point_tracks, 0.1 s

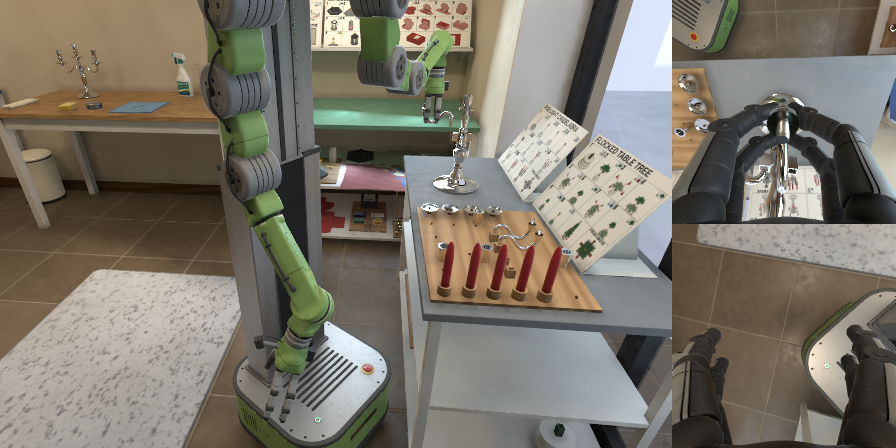R -143 390 955, -37 86 34, -14 -42 90, 126, tips 18 -74 147, 18 74 147, -18 74 147, -18 -74 147. L 352 -390 1496, 0 88 48, 16 -47 87, 5, tips 19 9 146, 18 -11 146, -18 -11 146, -18 10 146. Base. Camera 1379, -1 -87 -49
0: (291.2, 349.5, 0.914)
1: (274.5, 413.8, 0.889)
2: (274.3, 365.3, 1.020)
3: (0.018, -0.074, 0.147)
4: (0.018, 0.074, 0.147)
5: (-0.018, 0.074, 0.147)
6: (-0.018, -0.074, 0.147)
10: (433.6, 84.2, 1.439)
11: (429.8, 117.1, 1.507)
12: (430.1, 118.7, 1.485)
13: (0.019, 0.009, 0.146)
14: (0.018, -0.011, 0.146)
15: (-0.018, -0.011, 0.146)
16: (-0.018, 0.010, 0.146)
base: (0.000, 0.000, 0.000)

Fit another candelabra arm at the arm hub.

0: (291.3, 349.6, 0.913)
1: (274.5, 414.0, 0.889)
2: (274.2, 365.3, 1.020)
10: (434.1, 84.7, 1.457)
11: (430.7, 117.2, 1.524)
12: (430.4, 118.6, 1.507)
13: (0.019, -0.014, 0.132)
14: (0.018, 0.023, 0.123)
15: (-0.018, 0.025, 0.123)
16: (-0.018, -0.026, 0.123)
